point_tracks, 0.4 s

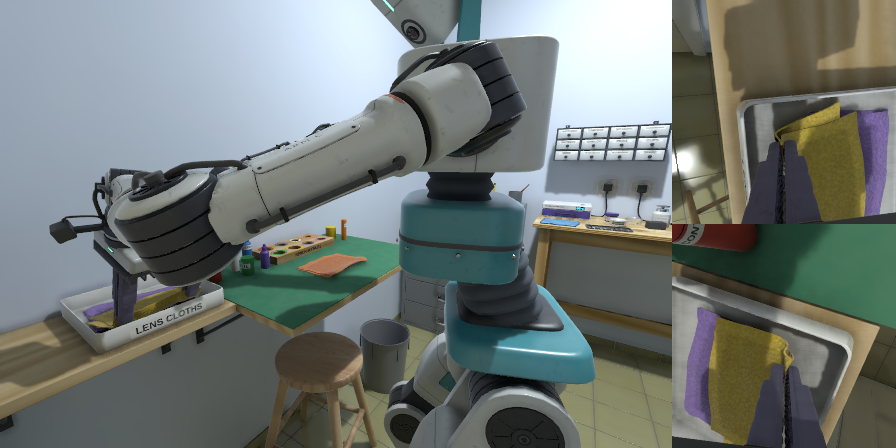R -329 147 718, -38 90 19, 80 43 -43, 4. L -403 172 603, -28 88 37, -80 -43 42, 4. Base. Camera 336, -1 -98 -21
0: (205.6, 240.7, 0.695)
1: (186.2, 285.4, 0.723)
2: (192.5, 290.8, 0.713)
10: (124.9, 260.9, 0.558)
11: (119.6, 310.5, 0.608)
12: (125.9, 317.4, 0.598)
base: (0.000, 0.000, 0.000)

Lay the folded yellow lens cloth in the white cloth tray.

0: (205.1, 240.3, 0.696)
1: (186.0, 285.4, 0.723)
2: (192.6, 290.8, 0.713)
10: (125.4, 260.3, 0.559)
11: (119.9, 310.7, 0.607)
12: (126.6, 317.6, 0.597)
